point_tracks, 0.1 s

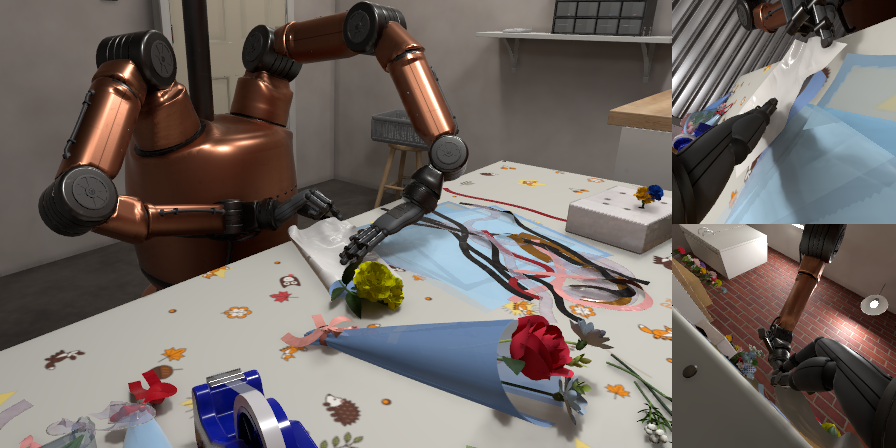R 2 -10 1077, 88 48 -4, 43 -81 -40, 0, tips 11 36 105, 14 43 105, 6 37 57, -8 35 51. L 86 68 1003, -8 95 31, 87 -9 49, 25, tips 46 -87 62, 22 -120 81, 4 -129 85, -15 -121 82. Camera 1148, 1 -94 -35
0: (281.6, 188.2, 1.082)
1: (333.6, 222.2, 1.081)
2: (338.0, 213.8, 1.073)
3: (0.011, 0.036, 0.105)
4: (0.014, 0.043, 0.105)
5: (0.006, 0.037, 0.057)
6: (-0.008, 0.035, 0.051)
10: (389.8, 196.6, 0.965)
11: (392.9, 259.4, 1.014)
12: (372.1, 262.5, 0.992)
13: (0.046, -0.087, 0.062)
14: (0.022, -0.120, 0.081)
15: (0.004, -0.129, 0.085)
16: (-0.015, -0.121, 0.082)

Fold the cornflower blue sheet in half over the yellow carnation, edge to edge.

0: (279.6, 188.1, 1.081)
1: (331.5, 222.5, 1.081)
2: (336.0, 214.1, 1.073)
3: (0.013, 0.046, 0.103)
4: (0.015, 0.035, 0.102)
5: (0.005, 0.037, 0.058)
10: (388.1, 196.9, 0.968)
11: (391.1, 259.4, 1.017)
12: (372.0, 262.7, 0.995)
14: (0.023, -0.120, 0.081)
15: (0.004, -0.123, 0.092)
16: (-0.015, -0.121, 0.083)
